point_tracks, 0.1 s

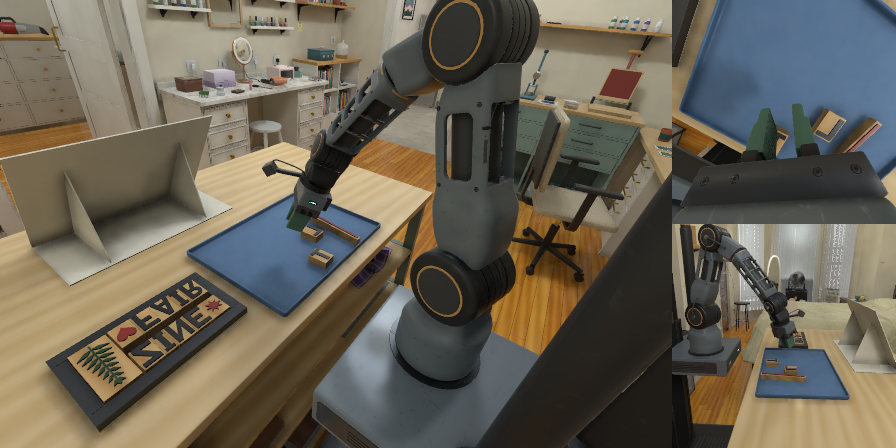R -93 -7 740, -45 75 48, -13 -59 80, 22. Base. Camera 1351, 8 -83 -55
0: (316.9, 177.6, 0.683)
1: (295.1, 225.4, 0.723)
2: (294.6, 214.9, 0.757)
base: (0.000, 0.000, 0.000)

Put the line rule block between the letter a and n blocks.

0: (335.1, 174.8, 0.717)
1: (310.3, 215.7, 0.772)
2: (315.6, 206.9, 0.806)
